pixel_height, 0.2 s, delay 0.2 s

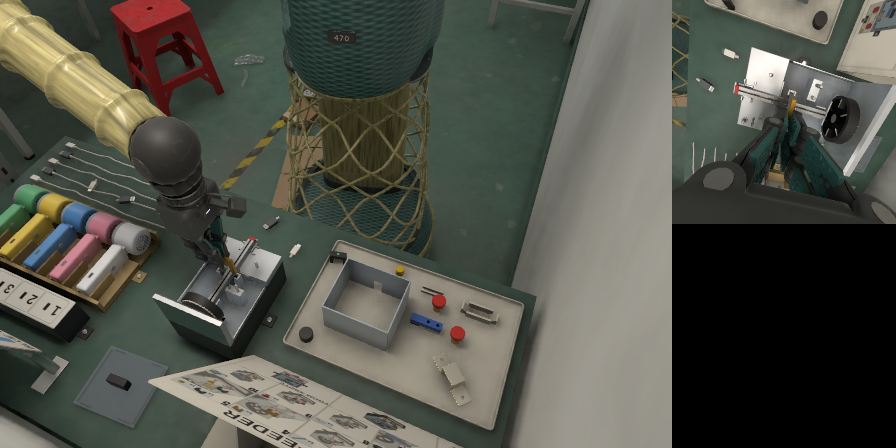R -234 666 458, 1 100 0, -42 0 -91, 4. Base. Camera 815, -3 79 61, 100 4 0

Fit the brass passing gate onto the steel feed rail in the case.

R210253143500500501496 B500500500
